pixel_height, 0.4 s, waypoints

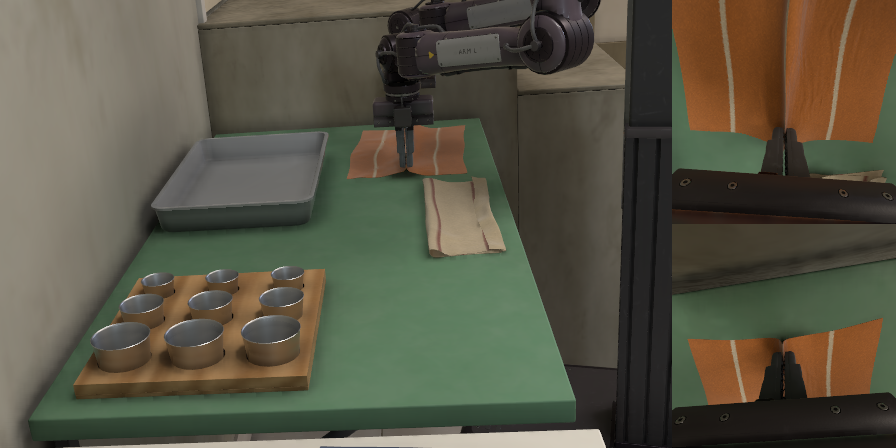R 127 527 1982, 0 100 -1, 99 0 -12, 2. L 93 526 1683, 0 100 0, 99 0 -11, 2. Base. Camera 556, -3 36 93, 100 8 0

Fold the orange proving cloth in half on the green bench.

R411109051500500500498 L405149051500500500503 B500500500
